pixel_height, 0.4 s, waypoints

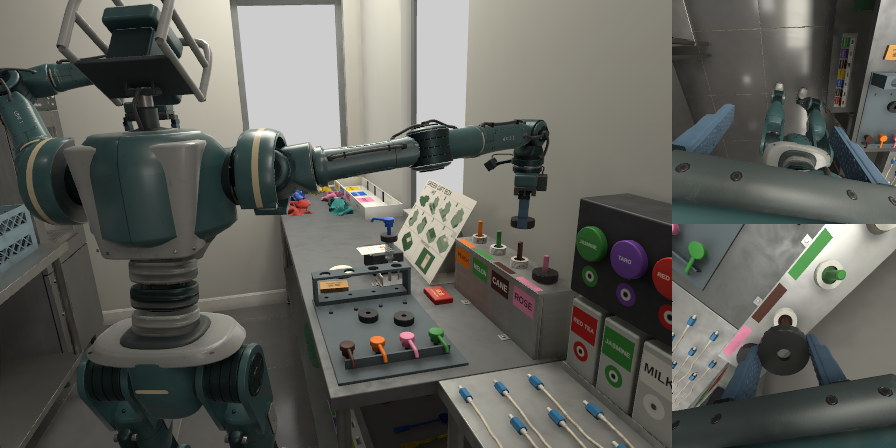R 439 310 1019, -1 100 0, 41 0 91, 51. L -481 108 1159, 0 100 0, 100 0 -8, 110. Base. Camera 595, -1 28 96, 100 5 0

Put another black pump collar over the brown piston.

R521238237500500500498 L155148487 B500500500
